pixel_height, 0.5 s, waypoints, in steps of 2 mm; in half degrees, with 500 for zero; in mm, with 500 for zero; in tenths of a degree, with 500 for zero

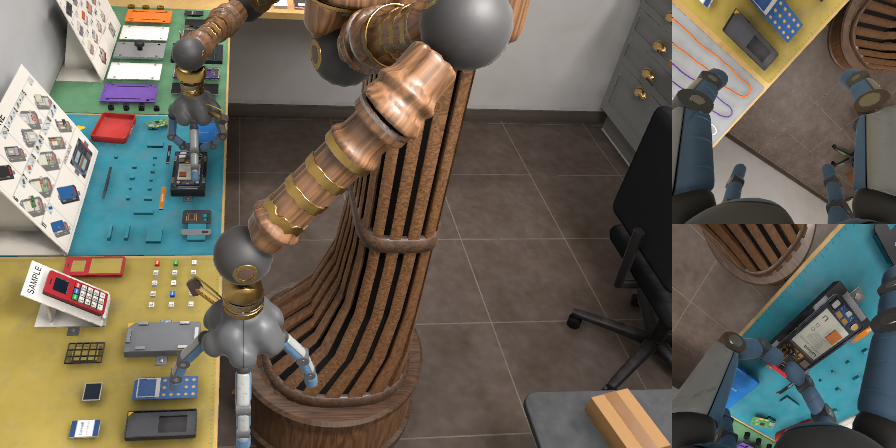R -282 1053 1523, 3 100 1, -99 3 -10, 10, tips 0 -15 163, 146 0 158, 0 15 163, -145 0 158. L -72 917 677, 0 100 0, -9 0 100, 195, tips 0 110 179, 110 0 179, 0 -110 179, -110 0 179. Base. Camera 1937, 6 64 76, 100 -9 0

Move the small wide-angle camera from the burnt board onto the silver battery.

R198158427500499500499t500500500i499500501m500500500r499500499 L242380510500500500500 B500500500
